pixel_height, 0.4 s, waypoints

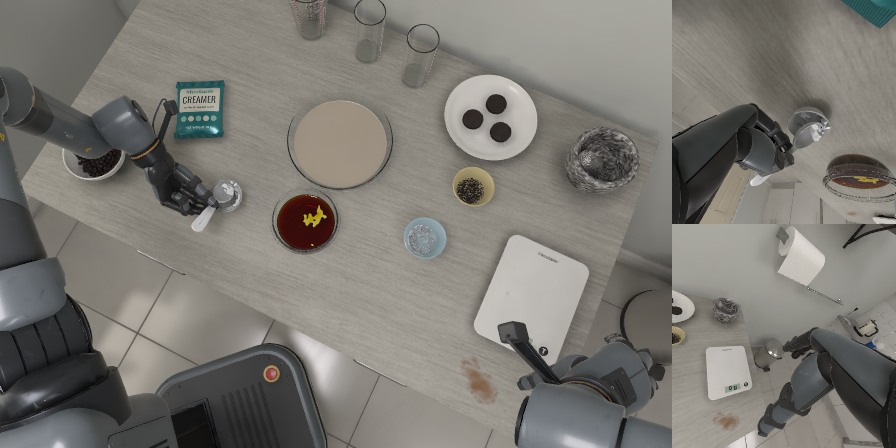R 275 647 -17, 0 100 0, 95 0 32, 96, tips 17 -13 122, 29 106 123, 6 107 125, -18 107 121. L -262 980 284, 83 26 -49, 42 -87 26, 0, tips 17 -40 124, 24 -55 125, 6 -53 123, -14 -43 57. Camera 1053, -1 97 24, 100 1 0

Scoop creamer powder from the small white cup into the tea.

R573365406 L198205079514517480500t502488495i500505497m500506497r500500500
